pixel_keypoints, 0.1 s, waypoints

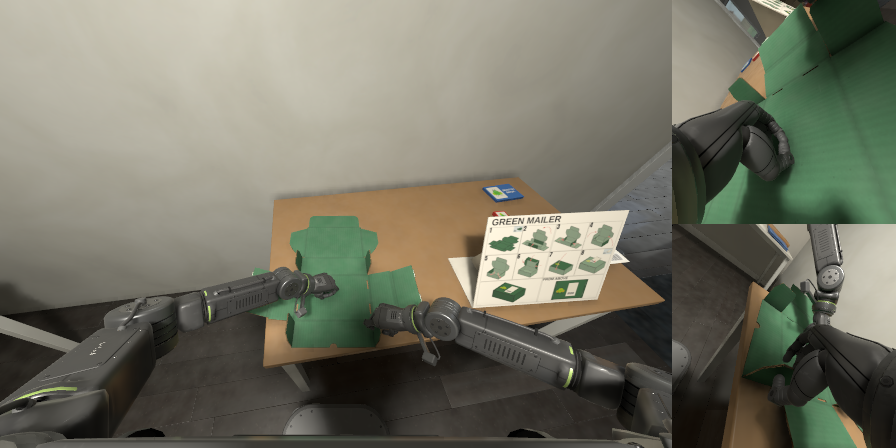R 114 294 621, -15 64 76, -94 -33 9, 11, tips 14 21 91, 15 54 92, 5 36 59, -8 33 56, -18 33 50. L -23 240 751, 13 63 77, -90 40 -18, 0, tips 14 -34 88, 16 -42 90, 5 -38 53, -9 -36 47, -18 -35 43. Base. Head 0 47. Camera 710, 0 -68 -73

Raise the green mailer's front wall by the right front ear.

R554636506544659505535655504t500501500i500497500m500501503r500501499l500500500 L486584509489610506496604509t503483489i504516488m500500500r500500500l500500500 B500500500
